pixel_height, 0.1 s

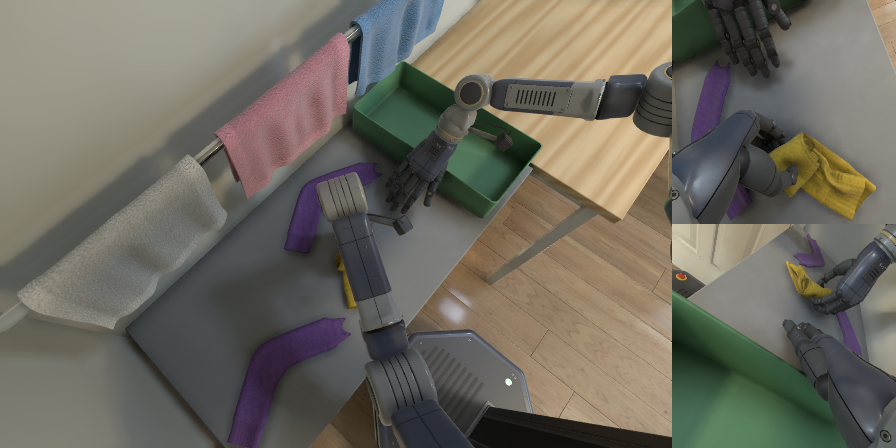R 195 765 430, 3 100 4, -70 5 -71, 29, tips 55 104 75, 26 143 97, 4 153 102, -17 145 98, -40 123 85. L 23 744 253, -13 87 -47, -34 -49 -81, 30, tips 16 -29 123, 21 -72 125, 4 -76 125, -13 -74 122, -27 -75 109. Camera 775, -2 92 40, 100 3 0

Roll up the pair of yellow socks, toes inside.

R425183011500500500499t500500500i500500500m500500500l500500500 L355253031499499501497t499499500i500502500m500503500r500505500l500504500
